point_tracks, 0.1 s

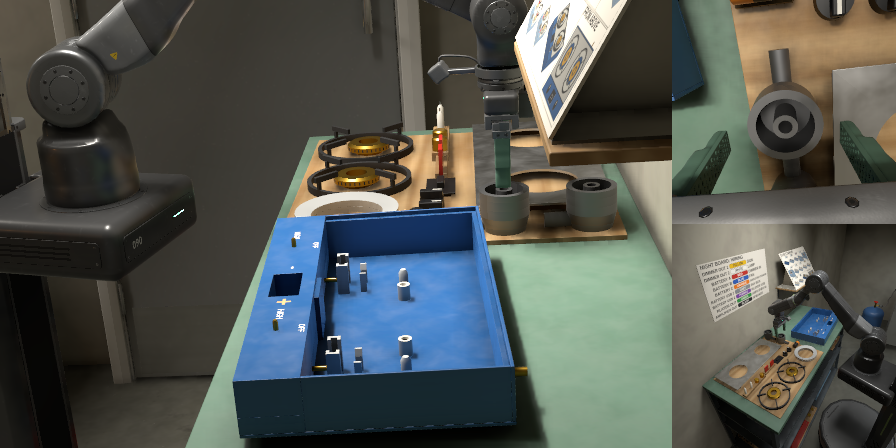R 241 -81 1619, 8 94 34, 12 -34 93, 92. Base. Camera 1416, -8 -94 -34
0: (499.5, 85.8, 1.578)
1: (502.3, 179.0, 1.566)
2: (501.1, 155.9, 1.671)
base: (0.000, 0.000, 0.000)

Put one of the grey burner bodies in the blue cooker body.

0: (502.0, 90.0, 1.582)
1: (505.2, 183.1, 1.571)
2: (503.8, 159.6, 1.675)
